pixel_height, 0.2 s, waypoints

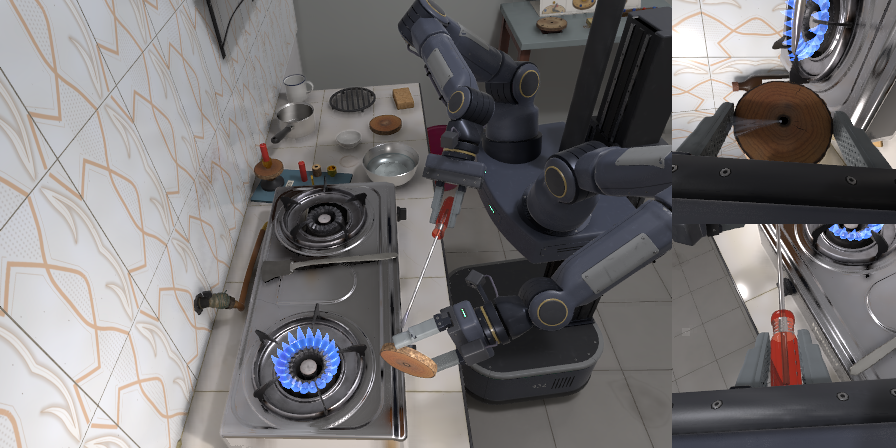R 139 660 682, -30 73 -61, -90 -1 44, 25. L 49 705 415, -93 35 -13, 35 94 2, 92. Base. Camera 932, -8 69 72, 99 11 0

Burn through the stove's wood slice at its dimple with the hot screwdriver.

R452224277498498500475 L411354228500500500490 B500500500
